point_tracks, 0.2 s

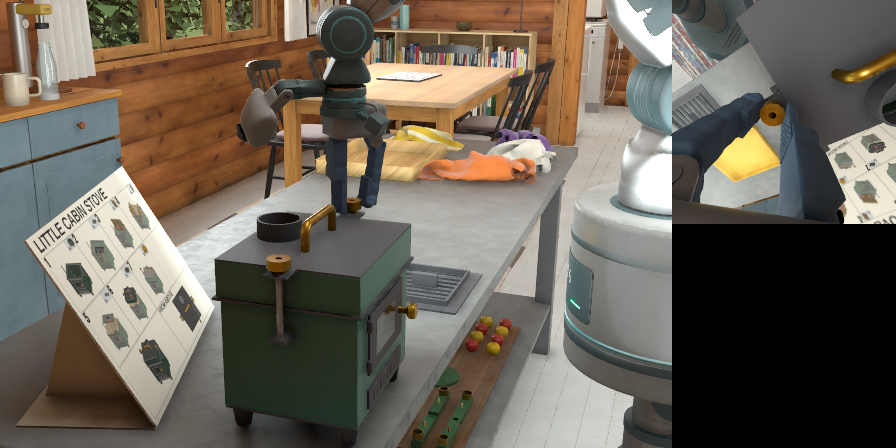R 11 -30 1249, 0 96 29, -92 11 -38, 27. Base. Camera 590, 0 -96 -29
0: (342.9, 122.8, 1.214)
1: (356.8, 201.5, 1.258)
2: (327.8, 204.7, 1.240)
base: (0.000, 0.000, 0.000)

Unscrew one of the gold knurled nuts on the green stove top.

0: (346.3, 123.7, 1.209)
1: (349.6, 202.9, 1.252)
2: (341.8, 205.8, 1.236)
